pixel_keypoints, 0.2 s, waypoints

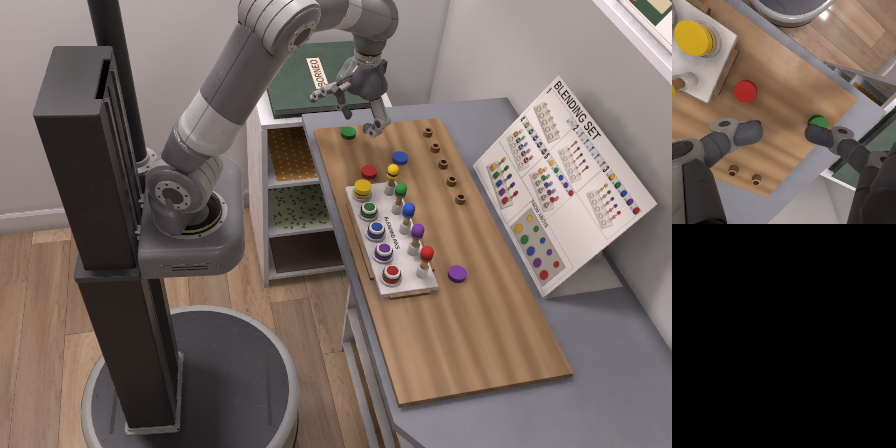R 50 -237 1557, -10 67 74, -68 -59 44, 44, tips 0 -34 158, 30 124 157, 0 33 160, -30 124 157. Base. Camera 1098, 7 -68 -73

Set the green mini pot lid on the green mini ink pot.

R522278528524348528509330525t500500500i500501499m500500500r500500500 B500500500
